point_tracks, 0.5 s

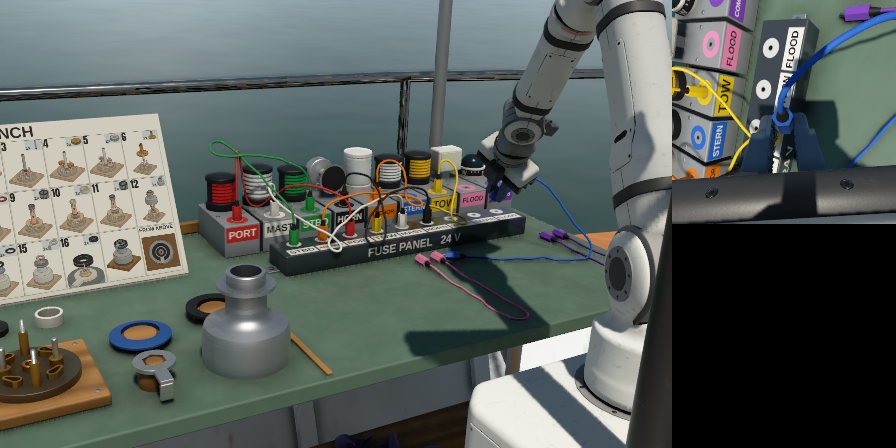R 314 -64 1563, -4 52 85, 62 68 -39, 16. Camera 1429, 3 -94 -34
0: (509.3, 153.7, 1.460)
1: (489.3, 183.9, 1.570)
2: (502.2, 196.4, 1.556)

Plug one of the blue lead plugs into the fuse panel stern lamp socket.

0: (487.7, 150.6, 1.513)
1: (479.7, 181.3, 1.622)
2: (489.8, 182.7, 1.617)
